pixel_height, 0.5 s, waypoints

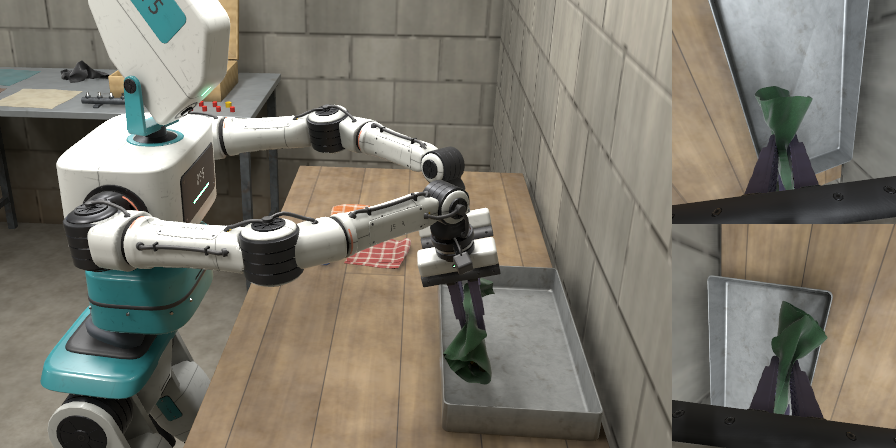R 239 738 1204, 26 96 11, -96 25 10, 17. L 248 737 1288, 21 93 -30, 96 -25 -10, 17. Base. Camera 876, 0 41 91, 100 0 0

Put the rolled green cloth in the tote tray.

R475345103501500499494 L472319103500500499494 B500500500
